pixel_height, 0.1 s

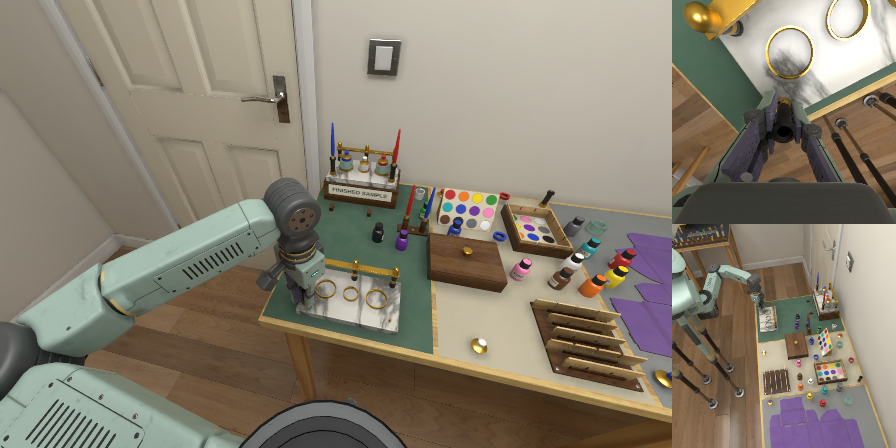R -66 499 314, 0 100 1, 71 1 -70, 16. Base. Camera 547, 0 68 73, 100 0 0

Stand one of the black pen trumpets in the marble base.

R304295047500501501515 B500500500
